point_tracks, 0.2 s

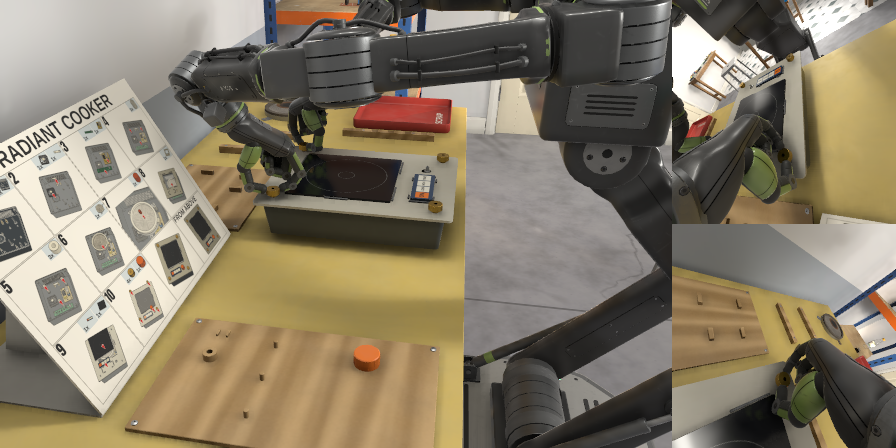R -58 -146 1201, 1 88 47, -55 -39 74, 9, tips 17 30 107, 18 63 108, 6 45 63, -10 43 56, -22 42 51. L -105 -51 1018, 0 89 47, -97 10 -20, 9, tips 18 -30 107, 18 -63 108, 7 -45 63, -10 -43 56, -22 -42 50. Base. Camera 506, 0 -88 -47
0: (303.5, 88.8, 1.144)
1: (309.2, 151.0, 1.190)
2: (301.7, 146.5, 1.211)
3: (0.017, 0.030, 0.107)
4: (0.018, 0.063, 0.108)
5: (0.006, 0.045, 0.063)
6: (-0.010, 0.043, 0.056)
7: (-0.022, 0.042, 0.051)
10: (268.5, 123.6, 0.962)
11: (263.2, 193.4, 1.015)
12: (280.7, 191.8, 1.021)
13: (0.018, -0.030, 0.107)
14: (0.018, -0.063, 0.108)
15: (0.007, -0.045, 0.063)
16: (-0.010, -0.043, 0.056)
17: (-0.022, -0.042, 0.050)
base: (0.000, 0.000, 0.000)

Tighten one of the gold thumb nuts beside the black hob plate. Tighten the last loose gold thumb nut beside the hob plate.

0: (302.9, 87.1, 1.144)
1: (312.3, 149.5, 1.189)
2: (297.6, 144.9, 1.212)
3: (0.016, 0.021, 0.107)
4: (0.017, 0.073, 0.108)
5: (0.006, 0.044, 0.066)
6: (-0.010, 0.042, 0.058)
7: (-0.022, 0.041, 0.052)
10: (267.8, 121.4, 0.960)
11: (260.8, 193.2, 1.007)
12: (282.4, 188.3, 1.024)
13: (0.017, -0.021, 0.106)
14: (0.017, -0.072, 0.107)
15: (0.007, -0.044, 0.066)
16: (-0.010, -0.042, 0.058)
17: (-0.022, -0.041, 0.051)
